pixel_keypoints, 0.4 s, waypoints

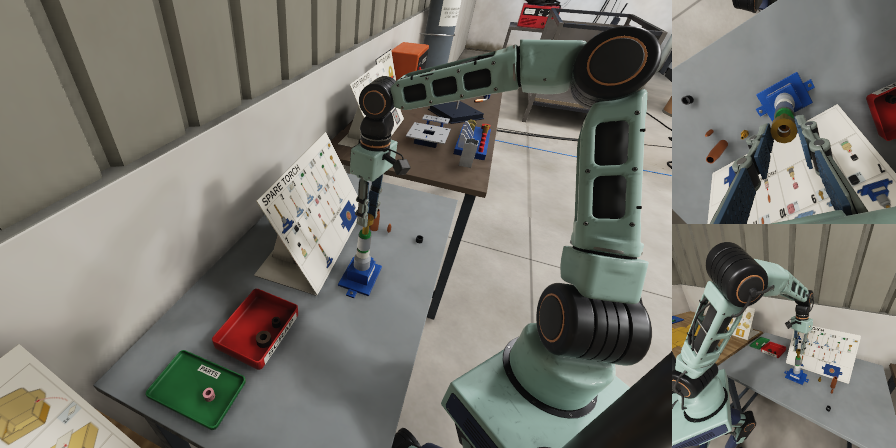R 77 -25 841, -3 78 62, -60 49 -64, 32. Base. Camera 721, 3 -78 -62

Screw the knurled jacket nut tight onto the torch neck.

R535424507535482503525494510 B500500500
